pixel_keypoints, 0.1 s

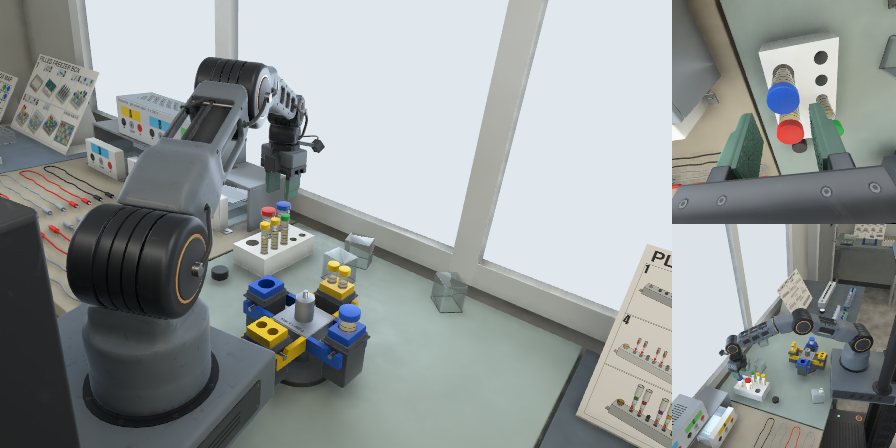R -126 -80 1149, -10 90 43, 79 33 -51, 46. Base. Camera 591, 9 -90 -43

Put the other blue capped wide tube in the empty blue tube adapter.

R449376504436444504457457504 B500500500
